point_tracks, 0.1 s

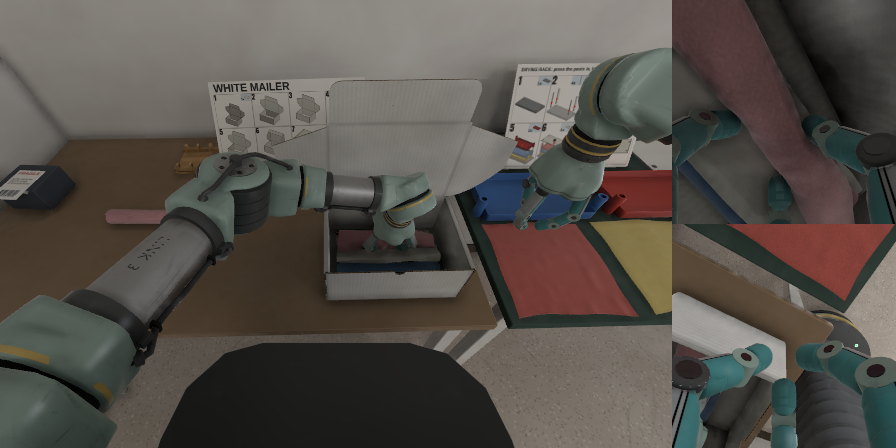R 352 -9 534, 0 64 77, 0 77 -64, 20, tips 0 -18 147, 16 9 146, -16 9 146. L 123 33 725, 0 34 94, -3 -94 34, 52, tips 0 23 150, 32 -23 147, -32 -22 147. Base. Head 0 50. Camera 624, 0 -64 -77
0: (569.7, 165.9, 0.442)
1: (524.7, 210.0, 0.546)
2: (534.1, 226.7, 0.521)
3: (0.000, -0.018, 0.147)
4: (0.016, 0.009, 0.146)
5: (-0.016, 0.009, 0.146)
10: (394.1, 219.2, 0.612)
11: (383.7, 222.7, 0.737)
12: (386.2, 250.5, 0.713)
13: (0.000, 0.023, 0.150)
14: (0.032, -0.023, 0.147)
15: (-0.032, -0.022, 0.147)
base: (0.000, 0.000, 0.000)
head: (0.001, 0.872)

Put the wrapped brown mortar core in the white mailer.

0: (569.7, 165.8, 0.441)
1: (524.7, 210.0, 0.546)
2: (534.0, 226.7, 0.521)
3: (0.000, -0.019, 0.147)
10: (394.2, 219.2, 0.612)
11: (383.5, 220.4, 0.739)
12: (386.4, 252.9, 0.711)
13: (0.000, 0.027, 0.149)
14: (0.041, -0.024, 0.148)
15: (-0.041, -0.024, 0.147)
